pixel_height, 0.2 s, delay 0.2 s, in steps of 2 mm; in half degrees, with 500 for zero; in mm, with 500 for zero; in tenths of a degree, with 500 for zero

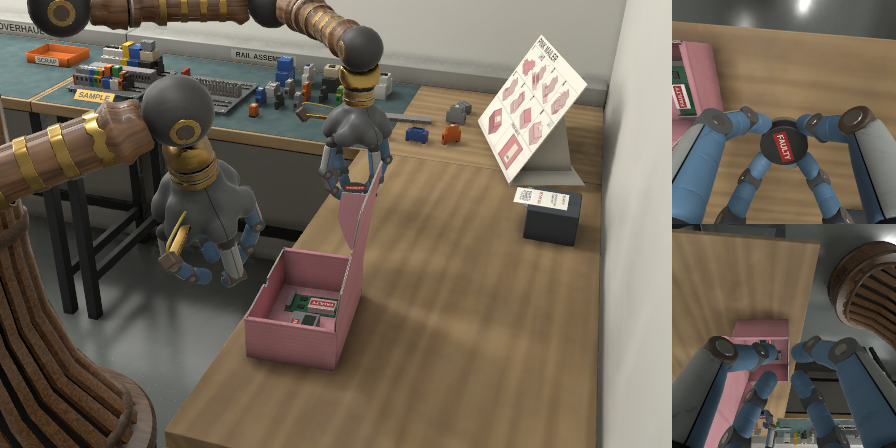R -148 589 934, 8 94 34, -54 -25 81, 30, tips 0 -25 179, 25 0 179, 0 25 179, -25 0 179. L 54 697 1400, 0 100 0, -53 0 85, 47, tips 0 33 179, 32 0 179, 0 -34 179, -35 0 178. Base. Camera 1707, 1 49 87, 100 -2 0

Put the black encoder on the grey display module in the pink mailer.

R221266558500500500499t500500500i500500500m500500500r500500500 L355188504500500500485t500493496i488500495m500512495r511500495 B485500500
